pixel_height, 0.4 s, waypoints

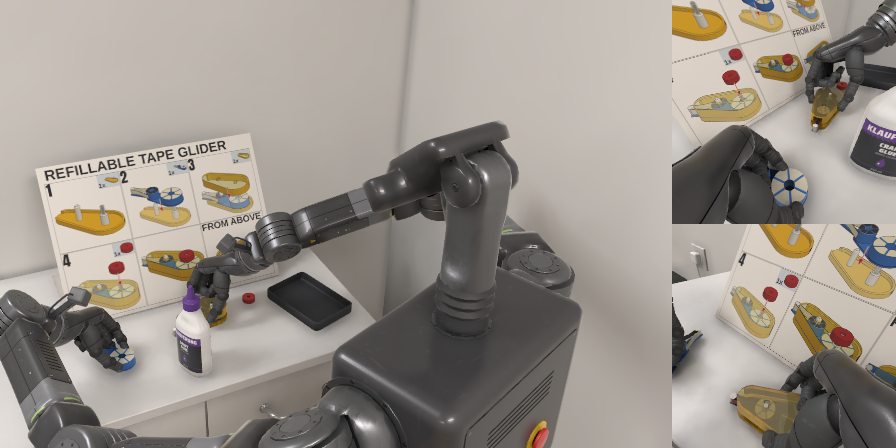R -213 865 1122, -30 90 -31, -72 0 69, 26, tips 15 18 124, 15 74 125, 6 44 70, -10 40 62, -21 40 56. L -333 868 989, 55 84 1, 2 0 -100, 21, tips 15 -22 124, 15 -72 125, 6 -44 69, -10 -40 61, -21 -40 55. Camera 894, 2 51 86, 100 -5 0

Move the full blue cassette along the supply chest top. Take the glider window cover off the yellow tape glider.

R212296065500501500485t501519497i502481496m500500495r500501495l500501497 L116347043500458500485t501482495i502519495m500500496r500499496l500499497
